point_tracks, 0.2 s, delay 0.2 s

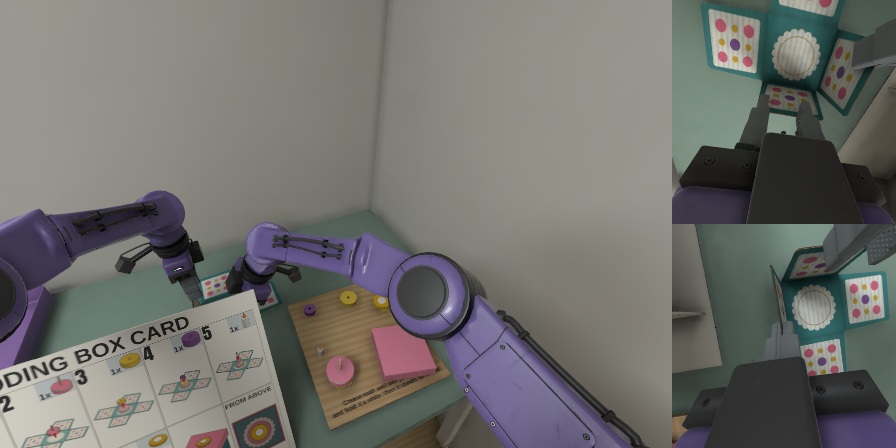R -225 188 688, -49 72 50, -44 -69 57, 1. L -325 145 701, 4 78 62, 45 54 -71, 35. Base. Camera 641, 0 -80 -60
0: (253.8, 272.9, 0.629)
1: (236.0, 311.0, 0.682)
2: (233.7, 303.1, 0.694)
10: (173.3, 248.2, 0.626)
11: (194.0, 295.0, 0.682)
12: (191.1, 278.5, 0.720)
base: (0.000, 0.000, 0.000)

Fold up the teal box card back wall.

0: (253.7, 272.8, 0.630)
1: (236.1, 310.7, 0.684)
2: (233.7, 303.0, 0.695)
10: (169.0, 249.1, 0.623)
11: (189.3, 296.5, 0.678)
12: (186.7, 279.9, 0.717)
